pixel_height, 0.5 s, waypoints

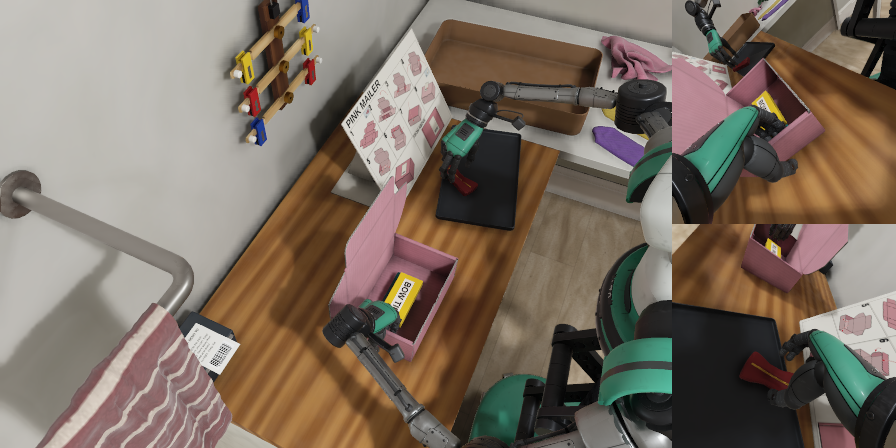R 283 1141 1066, 0 100 -1, -77 0 -64, 56, tips 15 11 124, 24 82 126, 6 82 125, -10 40 66, -21 39 59. L 59 1142 579, 3 100 -3, -59 0 -81, 38, tips 15 -20 124, 21 -73 126, 4 -74 125, -12 -73 121, -27 -76 109. Base. Camera 1195, -3 79 62, 100 4 0

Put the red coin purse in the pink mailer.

R456179019500500500491t500506500i500495500m500495500r500500500l500500500 L382338054500500500499t500500500i500500500m500500500r500500500l500500501 B500500500
